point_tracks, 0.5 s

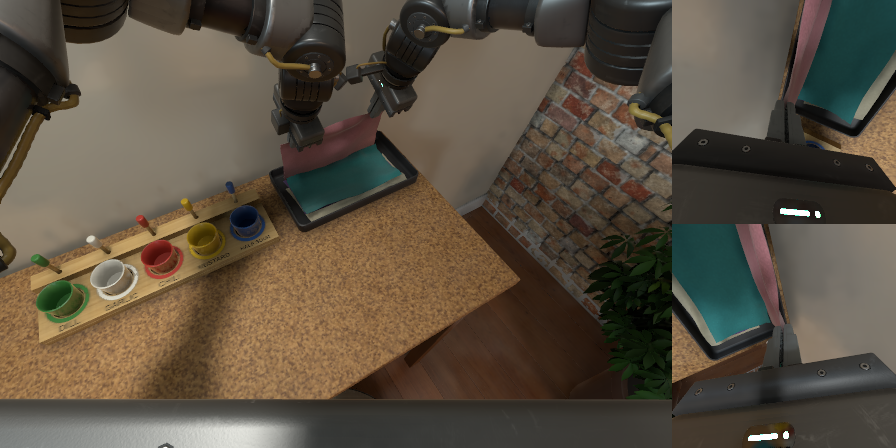R 84 -249 711, -20 20 96, -44 -89 10, 2. L -86 -171 660, -20 20 96, 43 90 -10, 2. Base. Head 0 56. Camera 1440, 0 -56 -83
0: (394.1, 74.1, 0.596)
1: (375.8, 113.6, 0.710)
2: (371.2, 105.0, 0.712)
10: (298.6, 106.8, 0.545)
11: (295.2, 143.7, 0.659)
12: (290.6, 134.2, 0.661)
base: (0.000, 0.000, 0.000)
head: (0.001, 0.978)

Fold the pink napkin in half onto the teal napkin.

0: (400.8, 87.4, 0.594)
1: (382.5, 126.7, 0.707)
2: (377.3, 117.1, 0.710)
10: (305.4, 121.0, 0.544)
11: (302.1, 157.9, 0.656)
12: (296.7, 147.2, 0.660)
head: (0.002, 0.978)
